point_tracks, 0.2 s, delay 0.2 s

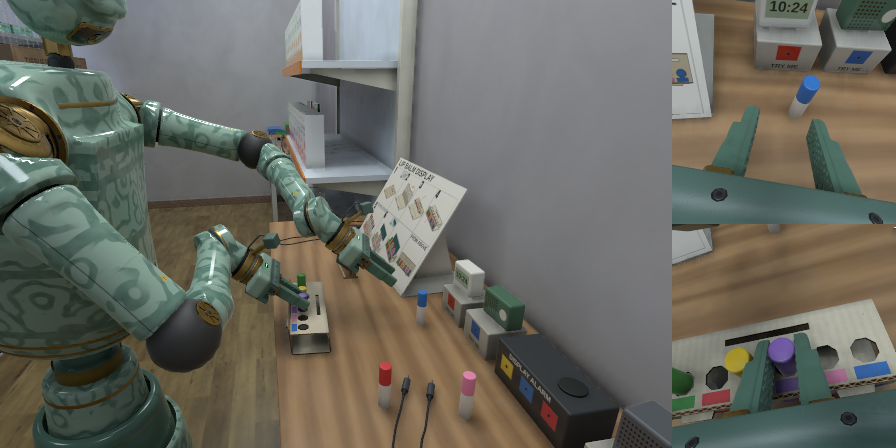R -70 160 853, 79 55 28, 10 33 -94, 19. L 116 110 887, 79 60 16, -6 33 -94, 42. Base. Camera 506, -1 -94 -33
0: (253.2, 269.8, 0.820)
1: (301.4, 294.6, 0.871)
2: (301.9, 303.9, 0.835)
10: (345.2, 241.2, 0.868)
11: (389.1, 280.2, 0.858)
12: (387.5, 267.5, 0.916)
base: (0.000, 0.000, 0.000)

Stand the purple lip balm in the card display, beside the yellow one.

0: (252.8, 269.2, 0.820)
1: (301.0, 292.5, 0.878)
2: (301.4, 305.4, 0.828)
10: (363.0, 247.0, 0.843)
11: (409.2, 286.7, 0.831)
12: (406.6, 273.2, 0.889)
